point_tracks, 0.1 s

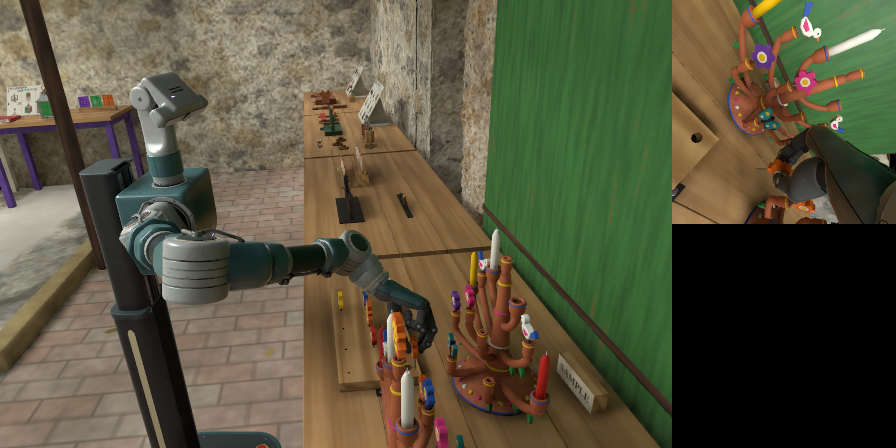R 152 238 947, 12 99 -8, 99 -12 0, 6, tips 15 37 124, 23 58 125, 6 58 125, -10 43 56, -22 41 51. Base. Camera 759, -6 -91 -40
0: (404.5, 283.4, 0.957)
1: (406.2, 345.8, 0.947)
2: (419.5, 344.1, 0.947)
3: (0.015, 0.037, 0.124)
4: (0.023, 0.058, 0.125)
5: (0.006, 0.058, 0.125)
6: (-0.010, 0.043, 0.056)
7: (-0.022, 0.041, 0.051)
base: (0.000, 0.000, 0.000)

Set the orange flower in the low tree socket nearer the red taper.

0: (429.0, 281.1, 0.926)
1: (433.2, 345.4, 0.915)
2: (443.8, 344.0, 0.915)
3: (0.017, 0.051, 0.120)
4: (0.023, 0.051, 0.123)
5: (0.005, 0.050, 0.121)
7: (-0.021, 0.040, 0.052)
